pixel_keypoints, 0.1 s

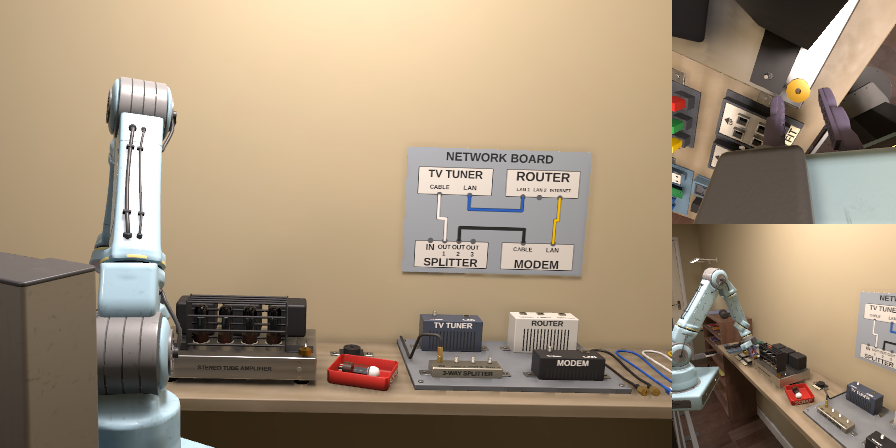R -362 227 1438, 31 86 40, 61 14 -78, 35. Base. Camera 546, 3 -99 -15

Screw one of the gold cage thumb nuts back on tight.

R301601502320669502331680502 B500500500
